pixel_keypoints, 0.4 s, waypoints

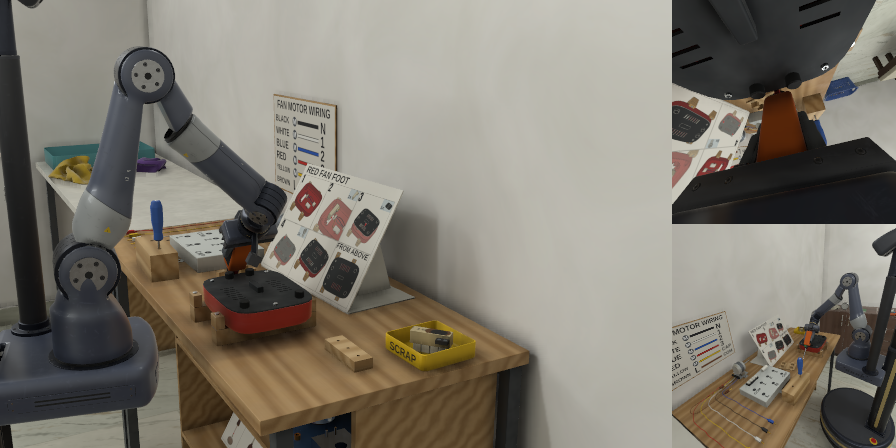R -220 57 1662, -36 43 82, -88 14 -46, 42. Base. Camera 617, 0 -97 -25

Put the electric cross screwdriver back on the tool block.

R414493502411526500389531503 B500500500
